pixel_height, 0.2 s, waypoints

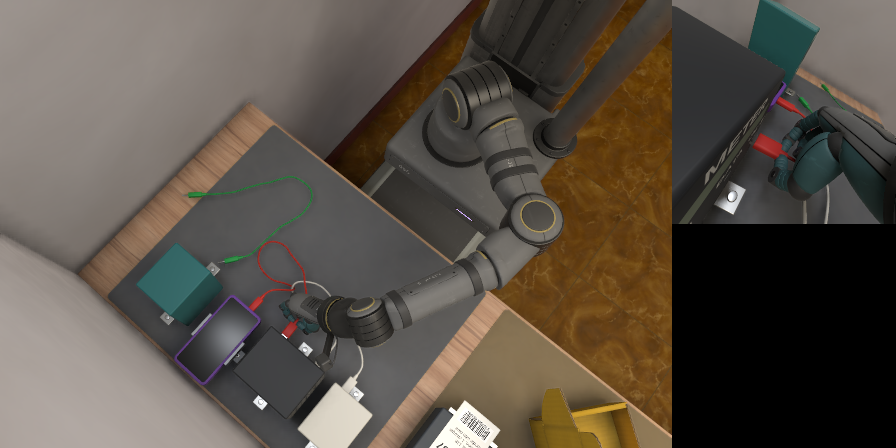R -59 1121 155, -22 95 -23, -71 0 70, 0, tips 14 31 89, 16 45 91, 6 36 60. Base. Camera 1158, 1 96 30, 100 -1 0

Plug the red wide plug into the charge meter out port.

R292326038497503502500t502506497i501492496m500500497 B500500500
